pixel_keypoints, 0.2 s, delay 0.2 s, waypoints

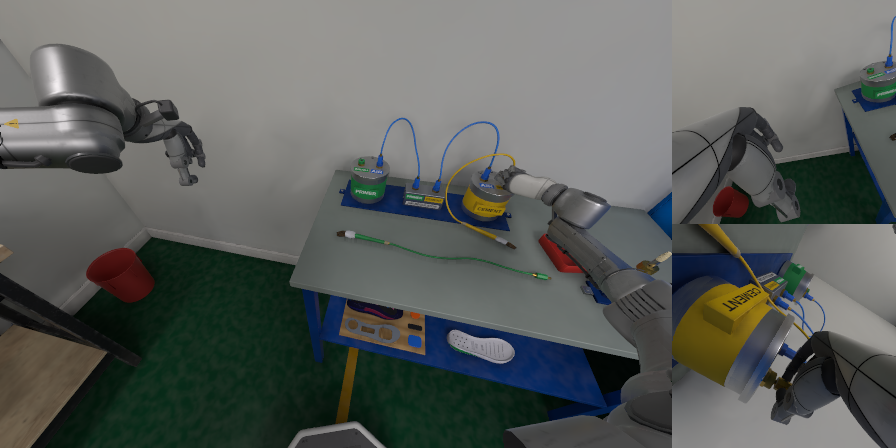R 570 -167 829, 21 -60 77, -98 -17 14, 1, tips 18 40 121, 19 66 122, 7 49 68, -11 47 60. L -292 -108 540, 14 68 72, 13 71 -70, 27, tips 15 -21 122, 17 -81 123, 7 -47 80, -11 -44 71. Base. Camera 643, 0 -70 -71

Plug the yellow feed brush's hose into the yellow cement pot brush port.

R681456516671429515667429514t504535479i509464474m500500500r500500500 L330341502362431507366415498t500500500i500500500m500500499r500500500 B500500500
